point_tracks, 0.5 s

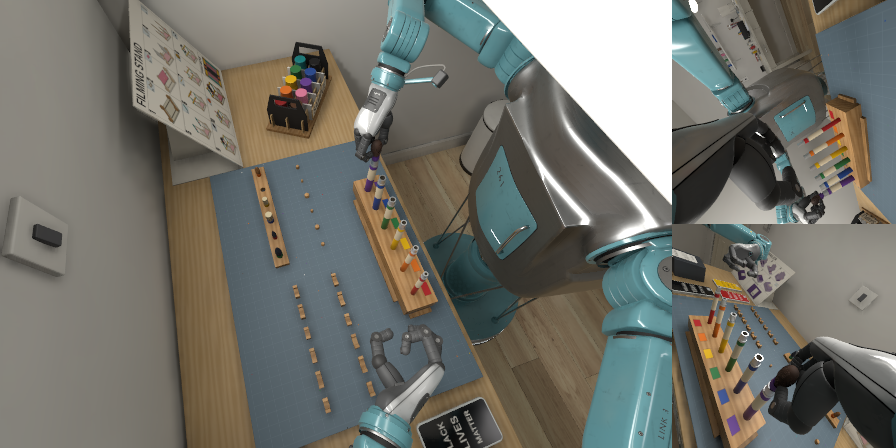R 78 -147 675, 7 58 81, -67 63 -39, 3, tips 18 34 104, 19 59 106, 6 45 63. L 98 158 495, -17 -70 70, -98 15 -8, 12, tips 17 -28 107, 18 -66 107, 6 -43 74. Base. Camera 717, 0 -45 -89
0: (372.6, 104.5, 0.578)
1: (374.7, 151.3, 0.680)
2: (368.0, 157.1, 0.671)
3: (0.018, 0.034, 0.104)
4: (0.019, 0.059, 0.106)
5: (0.006, 0.045, 0.063)
10: (425.5, 408.0, 0.411)
11: (387.6, 325.2, 0.494)
12: (407.1, 321.6, 0.496)
13: (0.017, -0.028, 0.107)
14: (0.018, -0.066, 0.107)
15: (0.006, -0.043, 0.074)
base: (0.000, 0.000, 0.000)

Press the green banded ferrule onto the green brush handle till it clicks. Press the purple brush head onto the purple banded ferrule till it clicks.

0: (373.7, 113.6, 0.594)
1: (373.7, 156.9, 0.698)
2: (367.9, 161.9, 0.690)
3: (0.018, 0.043, 0.102)
4: (0.020, 0.048, 0.103)
10: (424.2, 408.1, 0.412)
11: (386.7, 325.5, 0.495)
12: (406.0, 321.9, 0.497)
13: (0.017, -0.028, 0.106)
15: (0.006, -0.043, 0.075)
